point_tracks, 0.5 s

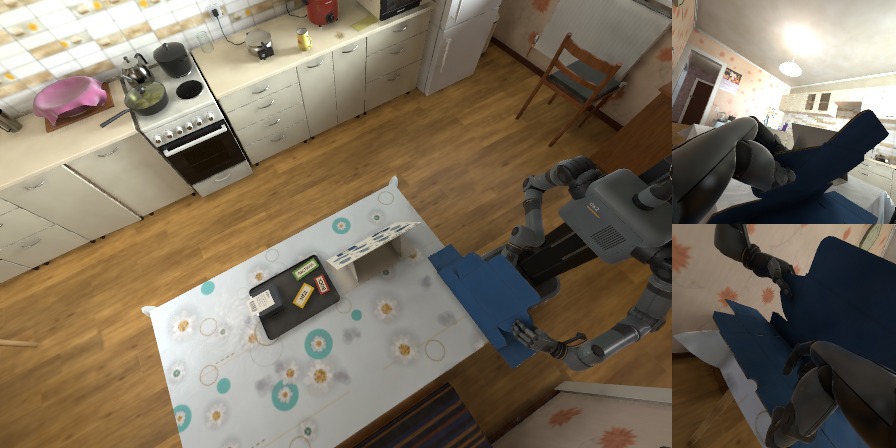R 769 244 1356, -9 66 75, -52 61 -60, 28, tips 18 15 108, 27 77 109, 6 44 75, -13 40 67. L 736 395 1155, -47 -55 69, 84 -4 53, 2, tips 17 -38 125, 24 -56 125, 6 -57 125, -13 -57 121. Base. Camera 1403, -7 -44 -89
0: (512.5, 260.6, 1.266)
1: (499.3, 271.3, 1.371)
2: (497.5, 278.7, 1.342)
3: (0.018, 0.015, 0.108)
4: (0.027, 0.077, 0.109)
5: (0.006, 0.044, 0.075)
6: (-0.013, 0.040, 0.067)
10: (548.1, 347.0, 1.072)
11: (520.2, 321.0, 1.161)
12: (517.4, 322.2, 1.149)
13: (0.017, -0.038, 0.125)
14: (0.024, -0.056, 0.125)
15: (0.006, -0.057, 0.125)
16: (-0.013, -0.057, 0.121)
base: (0.000, 0.000, 0.000)

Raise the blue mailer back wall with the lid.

0: (512.4, 260.7, 1.266)
1: (499.3, 271.3, 1.371)
2: (497.5, 278.7, 1.342)
10: (537.2, 358.0, 1.045)
11: (514.0, 327.1, 1.128)
12: (507.3, 330.6, 1.118)
13: (0.017, -0.030, 0.124)
14: (0.025, -0.064, 0.125)
15: (0.006, -0.065, 0.125)
16: (-0.014, -0.065, 0.121)
